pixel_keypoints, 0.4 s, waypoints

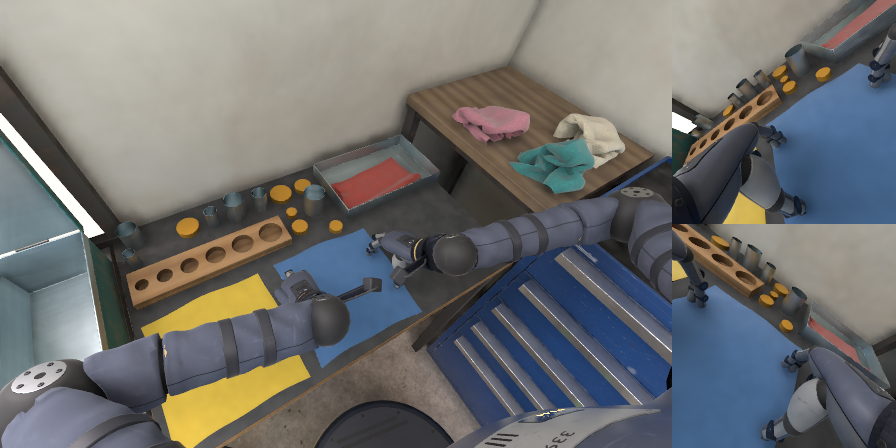R 114 100 752, -14 60 78, -50 -73 47, 85, tips 14 -4 124, 24 96 126, 6 96 125, -10 40 66, -22 39 60. L -62 168 684, -3 56 83, 51 72 -47, 85, tips 14 3 124, 24 -97 125, 7 -97 125, -10 -41 66, -22 -40 60. Base. Camera 665, 8 -60 -80

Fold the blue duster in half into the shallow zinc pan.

R561520508557586512536542501t501510501i500497500m500497500r500500495l501500495 L468581507481646508460589504t501496500i500504500m500505500r500500500l500500500 B500500500
